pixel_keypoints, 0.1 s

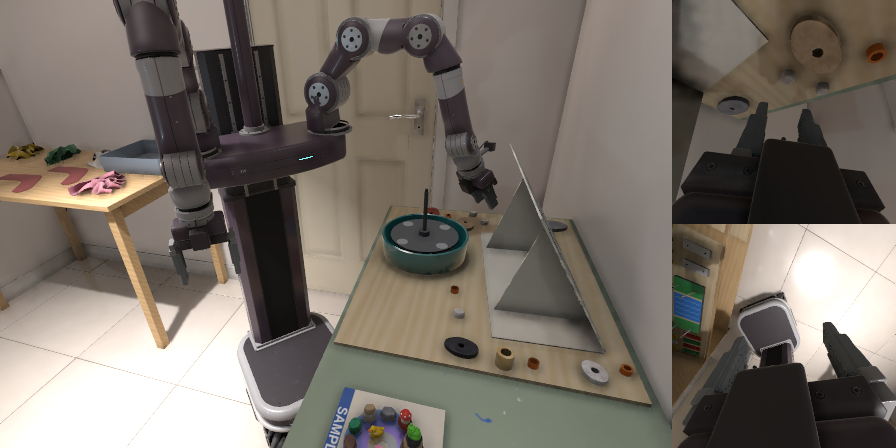R -257 98 773, 6 88 47, -95 19 -23, 94. L 435 -68 1088, 52 62 59, -44 -40 80, 41. Base. Camera 1367, -6 -88 -47

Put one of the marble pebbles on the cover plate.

R362492500 L637429513641466512658476514 B500500500
